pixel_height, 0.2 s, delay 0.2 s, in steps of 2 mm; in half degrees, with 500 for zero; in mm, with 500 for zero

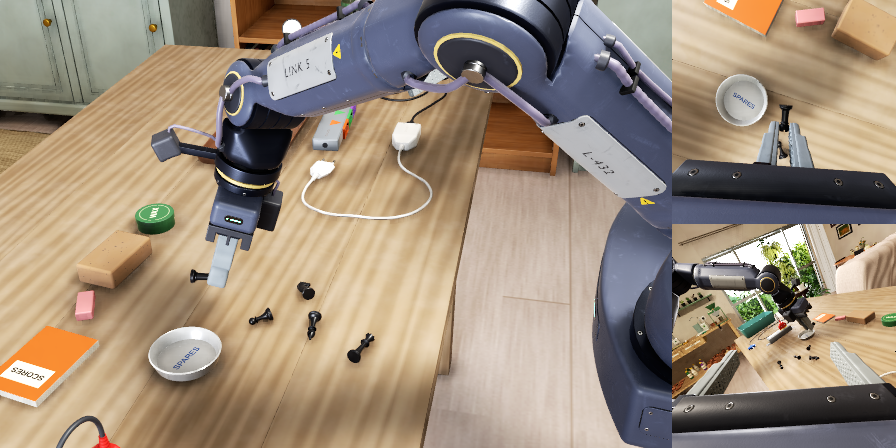R 134 379 952, -68 7 -73, -67 35 66, 110. L -147 509 730, -31 95 1, 2 0 100, 12. Camera 1385, -2 53 85, 100 3 0

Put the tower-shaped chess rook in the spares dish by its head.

R449081503500500500500 L204311433499514500498
